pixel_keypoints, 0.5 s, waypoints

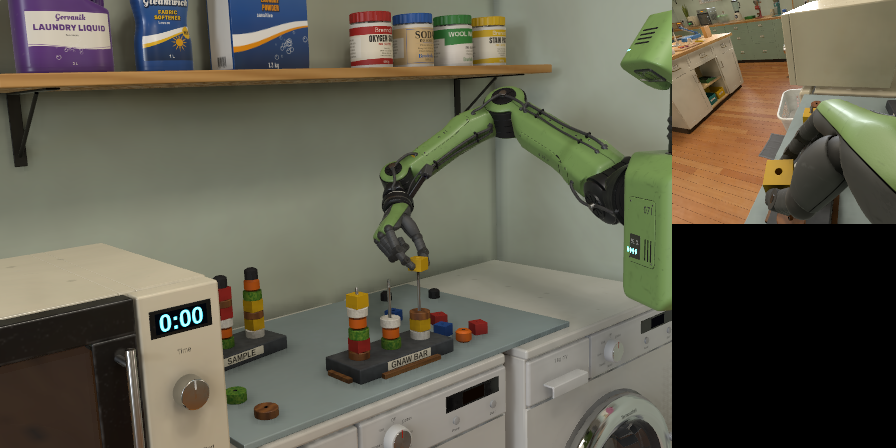R 154 73 1425, 48 80 -36, -74 15 -65, 15, tips 15 25 124, 16 64 125, 7 45 63, -10 43 56. Base. Camera 508, -5 -98 -17

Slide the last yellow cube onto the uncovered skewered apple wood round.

R548487501582560498575563504t501517496i502484495m500500500r500500500 B500500500
